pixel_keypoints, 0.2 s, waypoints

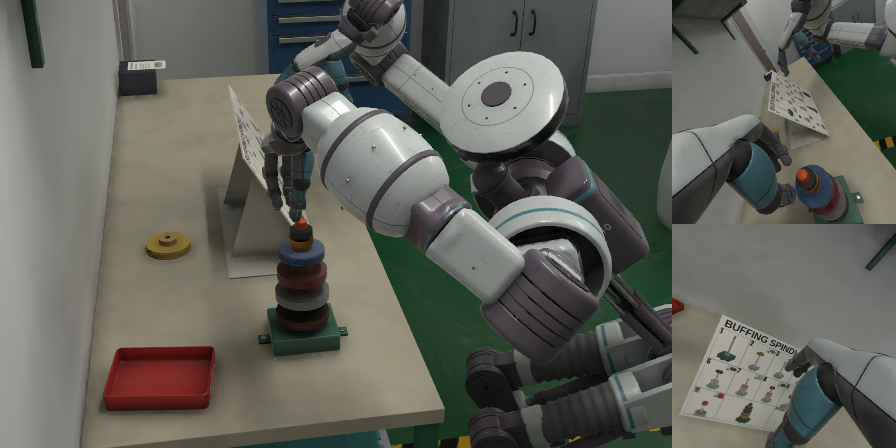R -40 -238 1875, -1 88 47, -100 -5 8, 119, tips 21 -14 152, 30 130 154, 6 130 154. L -77 -35 1511, 0 88 47, 42 43 -80, 29, tips 21 -33 154, 33 -83 155, 9 -83 154. Camera 961, 0 -88 -47

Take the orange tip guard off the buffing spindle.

R479244500t500500500i500500500m500500500 L459370505465478506455462503t500500500i500500499m500501500
